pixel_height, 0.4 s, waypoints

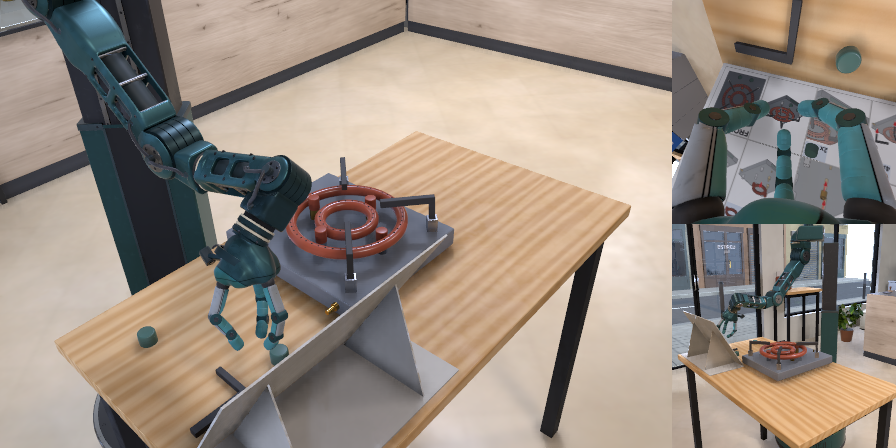R -157 679 681, 4 93 -37, 92 11 38, 39, tips 0 -28 152, 24 14 152, -23 13 152. Base. Camera 809, -3 57 82, 100 5 0

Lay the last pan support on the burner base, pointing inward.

R235356073540459513499t500500500i499500500m500500500 B500500500
